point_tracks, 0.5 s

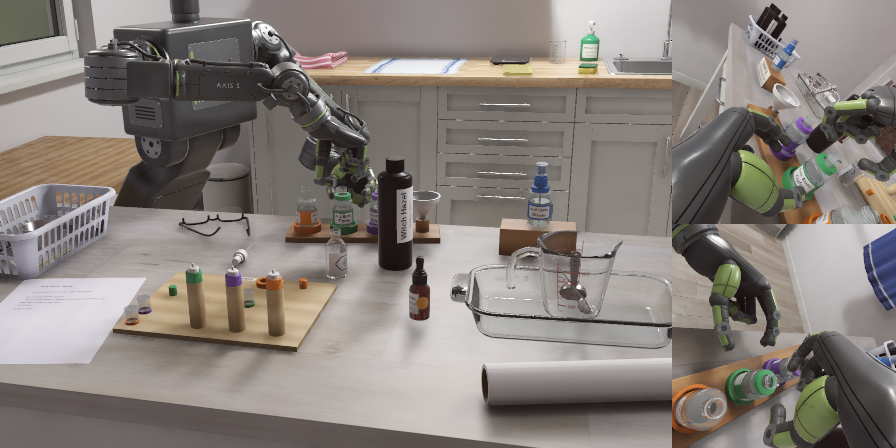R 14 -70 1464, 9 98 17, 83 -17 53, 26, tips 16 18 107, 16 75 108, 6 44 68, -10 41 59, -22 40 54. L 26 -58 1548, -16 55 -82, -98 -3 18, 50, tips 15 -15 125, 23 -79 126, 6 -79 125, -10 -41 66, -21 -39 60. Base. Camera 512, -3 -95 -32
0: (336.7, 120.6, 1.444)
1: (332.2, 187.1, 1.452)
2: (352.5, 183.6, 1.477)
3: (0.016, 0.018, 0.107)
4: (0.016, 0.075, 0.108)
5: (0.006, 0.044, 0.068)
6: (-0.010, 0.041, 0.059)
7: (-0.022, 0.040, 0.054)
10: (357.0, 163.8, 1.646)
11: (330.9, 193.0, 1.554)
12: (365.9, 193.9, 1.542)
13: (0.015, -0.015, 0.125)
14: (0.023, -0.079, 0.126)
15: (0.006, -0.079, 0.125)
16: (-0.010, -0.041, 0.066)
17: (-0.021, -0.039, 0.060)
base: (0.000, 0.000, 0.000)

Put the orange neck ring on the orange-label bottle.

0: (331.1, 121.8, 1.380)
1: (325.7, 191.3, 1.388)
2: (348.0, 188.0, 1.409)
3: (0.016, 0.019, 0.106)
4: (0.016, 0.075, 0.107)
5: (0.006, 0.044, 0.074)
6: (-0.010, 0.041, 0.066)
7: (-0.021, 0.039, 0.059)
10: (356.9, 163.9, 1.646)
11: (330.8, 193.1, 1.554)
12: (365.9, 194.0, 1.541)
17: (-0.021, -0.039, 0.059)
